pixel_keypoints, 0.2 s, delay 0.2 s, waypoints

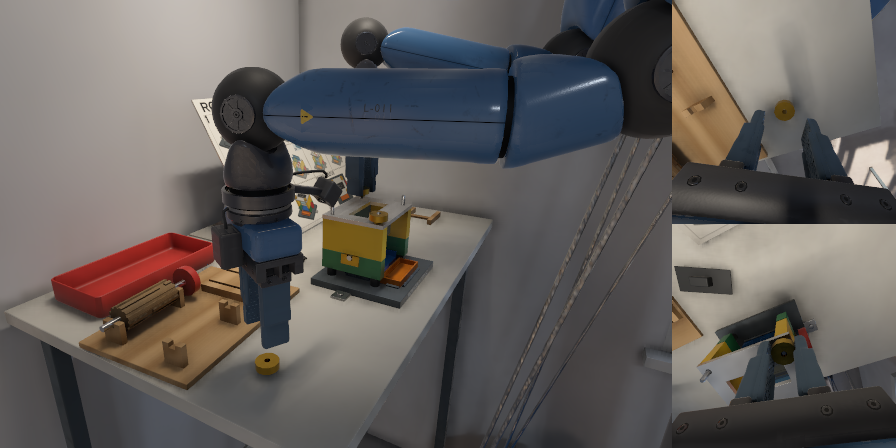R 43 -65 747, 0 94 33, 64 -25 72, 25. L -77 106 476, -1 94 34, 51 30 -81, 43. Base. Camera 326, 2 -94 -34

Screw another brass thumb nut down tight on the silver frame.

R527334501514442521535442479 L424487500 B500500500
